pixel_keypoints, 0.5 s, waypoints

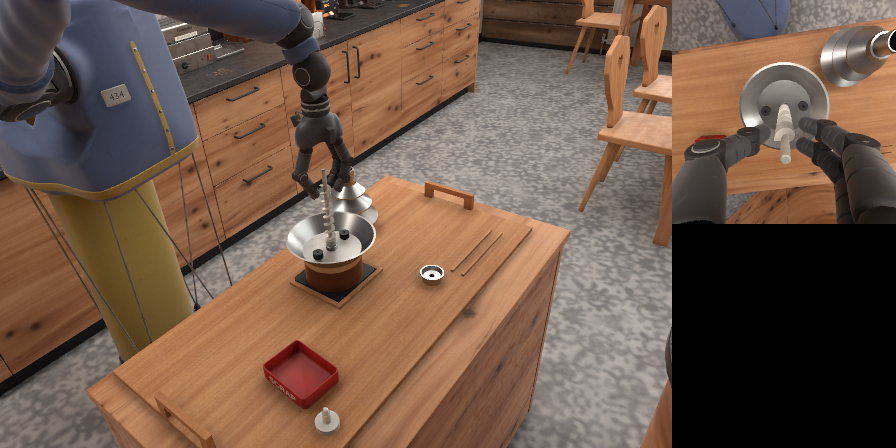R -26 -87 1185, 9 83 55, 78 -40 49, 35, tips 0 -29 177, 15 28 178, -15 27 178. Base. Camera 863, -8 -83 -55

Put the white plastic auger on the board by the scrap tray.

R483386513482461516495452509t500509500i500492500m500492500 B500500500
